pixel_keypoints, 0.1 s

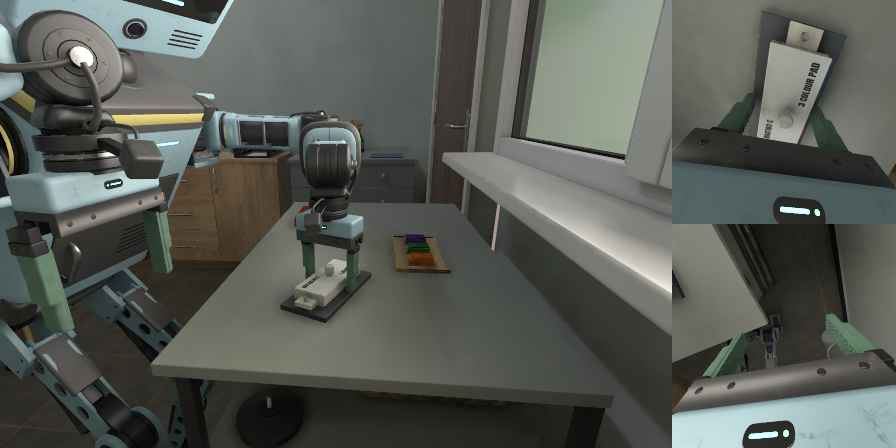R -223 63 354, 2 95 31, -29 30 -91, 110. L -11 101 637, 1 95 30, -88 -14 46, 76. Base. Camera 320, -2 -95 -31

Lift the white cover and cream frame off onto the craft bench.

R255416500 L492487500478574489508585512 B500500500
